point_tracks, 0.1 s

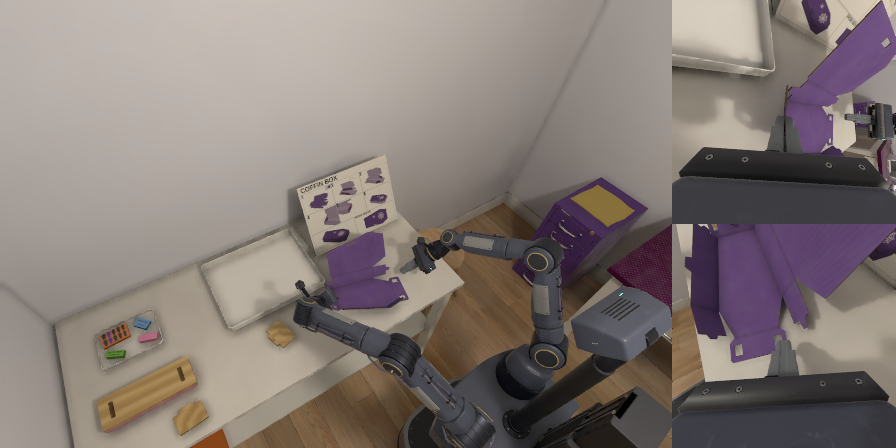R 264 181 1525, -71 55 44, -15 -73 66, 0. L -18 262 1405, 34 -3 94, 77 -57 -30, 1. Base. Camera 1319, 3 -65 -76
0: (427.9, 253.6, 1.472)
1: (403.4, 271.4, 1.518)
2: (402.0, 267.3, 1.531)
10: (317.4, 303.4, 1.292)
11: (332.3, 294.3, 1.402)
12: (327.7, 297.3, 1.408)
base: (0.000, 0.000, 0.000)

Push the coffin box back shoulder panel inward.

0: (416.5, 243.2, 1.516)
1: (394.5, 263.1, 1.556)
2: (392.4, 259.1, 1.569)
10: (317.4, 303.4, 1.292)
11: (332.1, 294.3, 1.402)
12: (327.8, 297.2, 1.408)
base: (0.000, 0.000, -0.001)
